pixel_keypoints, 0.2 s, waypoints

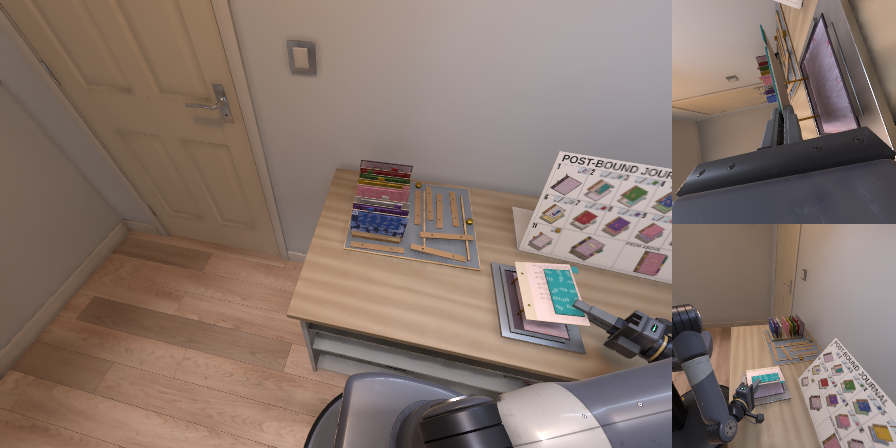R 568 194 663, -65 -45 61, 22 66 72, 5. Base. Camera 732, 0 -64 -77

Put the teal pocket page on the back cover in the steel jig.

R807677504741621507738626500 B500500500
